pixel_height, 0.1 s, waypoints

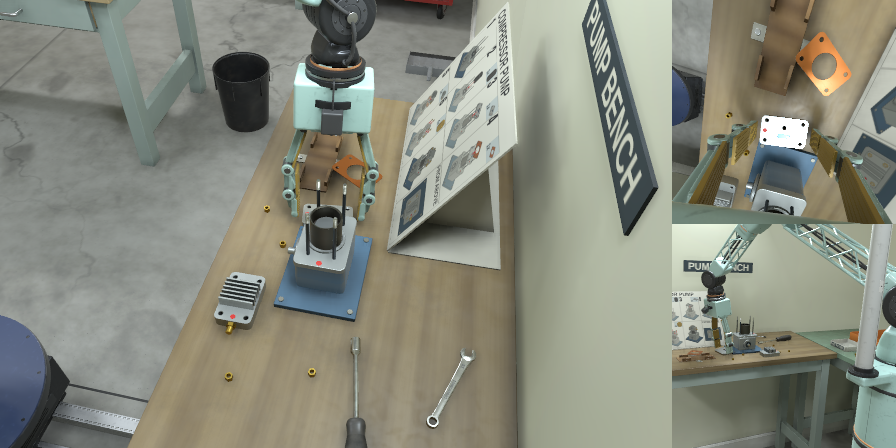R 2 689 680, -3 98 -17, 100 2 -5, 103. Base. Camera 725, 2 74 68, 100 -2 0

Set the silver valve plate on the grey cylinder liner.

R327207027500499500500 B500500500
